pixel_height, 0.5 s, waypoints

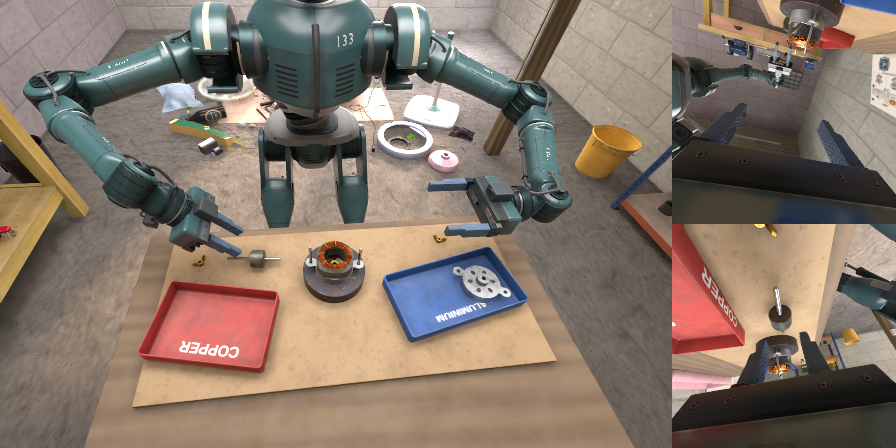R -186 532 391, 61 79 7, -11 -1 99, 43. L 215 430 403, -100 -1 -10, 10 1 -100, 99. Base. Camera 633, 3 77 64, 100 -4 0

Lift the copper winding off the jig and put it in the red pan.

R302233148491492553540 L442206203
